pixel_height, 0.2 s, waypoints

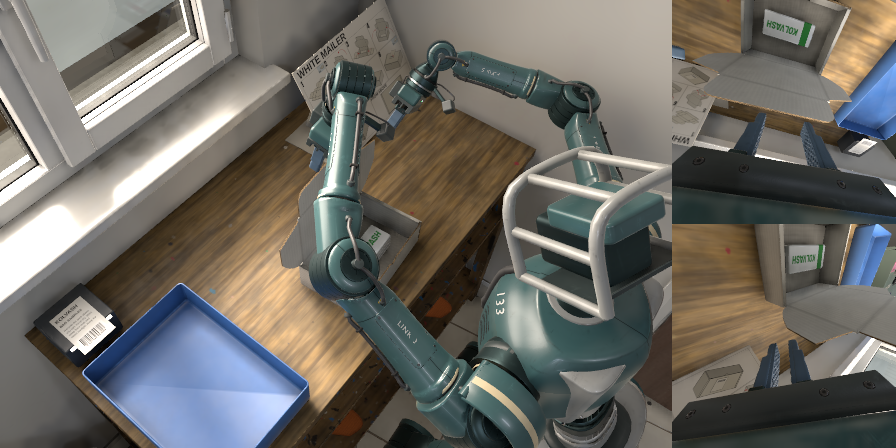R 111 1001 981, -55 73 -40, -29 -61 -74, 15. L -22 854 781, -23 96 14, -54 0 -84, 50. Base. Camera 1185, 0 81 59, 100 0 0

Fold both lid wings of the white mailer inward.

R384132184500500500497 L324154332 B500500500
